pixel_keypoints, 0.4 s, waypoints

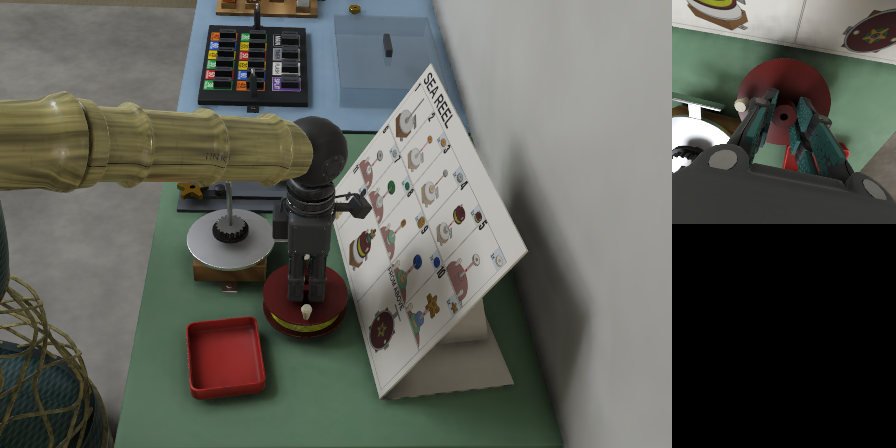R -43 82 1127, -6 75 66, 3 67 -75, 26. Camera 881, 6 -74 -67

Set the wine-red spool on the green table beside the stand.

R472498506468576503468605509
